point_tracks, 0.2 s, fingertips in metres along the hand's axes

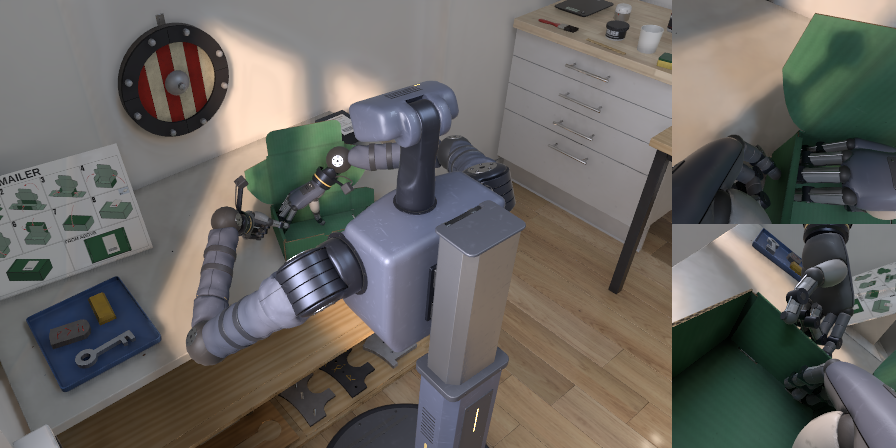R -97 6 1762, -9 80 60, -91 18 -37, 96, tips 15 -16 120, 21 106 124, 6 101 126, -13 104 122, -28 104 102. L -157 0 1683, 82 16 55, 54 11 -84, 41, tips 15 -11 124, 12 -91 124, 6 -44 74, -10 -40 66, -21 -39 60. Base. Camera 1143, -3 -77 -64
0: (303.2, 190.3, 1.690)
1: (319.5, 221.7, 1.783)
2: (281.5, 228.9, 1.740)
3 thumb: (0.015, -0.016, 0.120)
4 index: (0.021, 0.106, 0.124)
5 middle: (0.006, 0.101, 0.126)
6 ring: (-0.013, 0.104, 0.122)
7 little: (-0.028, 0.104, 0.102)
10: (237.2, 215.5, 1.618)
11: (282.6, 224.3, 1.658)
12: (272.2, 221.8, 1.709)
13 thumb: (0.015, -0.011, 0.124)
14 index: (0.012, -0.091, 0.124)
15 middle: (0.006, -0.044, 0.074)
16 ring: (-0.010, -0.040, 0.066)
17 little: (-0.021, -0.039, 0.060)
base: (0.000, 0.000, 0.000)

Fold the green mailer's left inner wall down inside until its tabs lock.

0: (298.3, 191.6, 1.685)
1: (315.4, 223.1, 1.778)
2: (277.1, 230.7, 1.735)
3 thumb: (0.015, -0.014, 0.122)
4 index: (0.021, 0.105, 0.124)
5 middle: (-0.001, 0.124, 0.119)
6 ring: (-0.013, 0.107, 0.122)
10: (247.0, 213.9, 1.625)
11: (291.6, 222.7, 1.662)
12: (284.6, 220.4, 1.704)
14 index: (0.019, -0.058, 0.121)
